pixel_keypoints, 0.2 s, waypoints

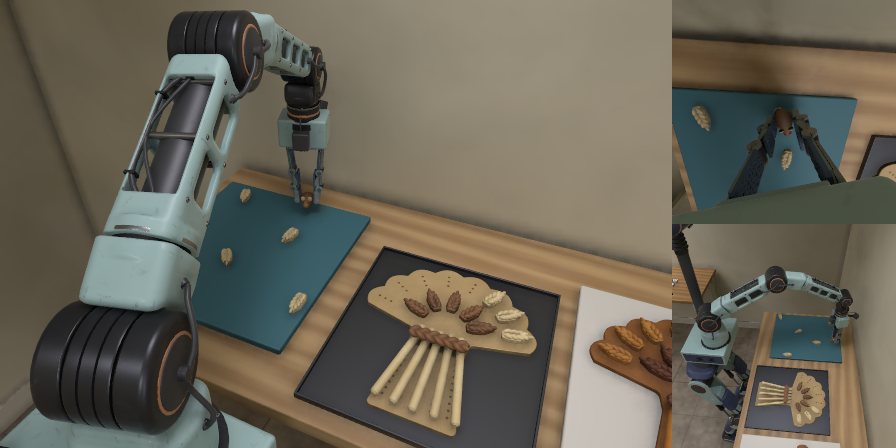R -62 -68 1105, 0 79 61, 99 6 -9, 28. Base. Camera 674, -1 -80 -60

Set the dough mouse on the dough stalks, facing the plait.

R470375482464448484482451482
